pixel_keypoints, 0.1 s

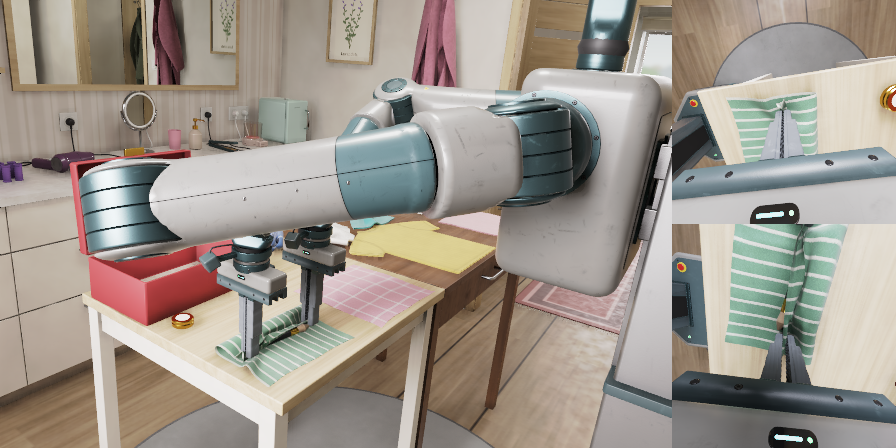R -55 196 1102, -7 95 30, -80 -23 55, 7. L -158 230 967, -6 95 31, -80 -23 55, 2. Base. Camera 534, 7 -95 -30

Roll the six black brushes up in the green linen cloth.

R473557504474639506467633503 L412594506408680503414684506 B500500500
